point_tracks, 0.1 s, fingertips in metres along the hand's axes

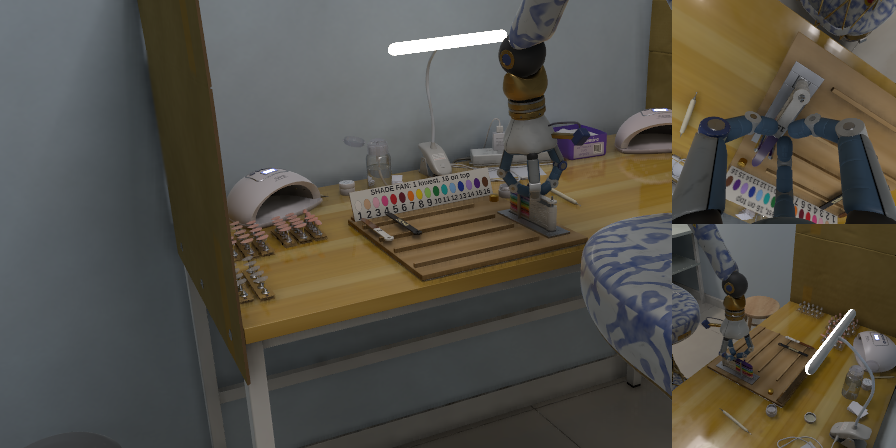R 345 -48 1302, 19 90 40, -92 31 -26, 12, tips 0 -16 134, 11 7 132, -11 7 132. Base. Camera 477, -8 -94 -33
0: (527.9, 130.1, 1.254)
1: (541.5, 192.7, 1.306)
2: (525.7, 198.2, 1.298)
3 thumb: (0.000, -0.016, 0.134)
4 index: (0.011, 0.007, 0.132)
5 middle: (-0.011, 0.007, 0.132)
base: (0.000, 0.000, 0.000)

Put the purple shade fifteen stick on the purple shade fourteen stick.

0: (527.8, 134.4, 1.256)
1: (540.4, 197.0, 1.308)
2: (526.6, 201.9, 1.301)
3 thumb: (0.000, -0.013, 0.132)
4 index: (0.010, 0.006, 0.131)
5 middle: (-0.011, 0.006, 0.131)
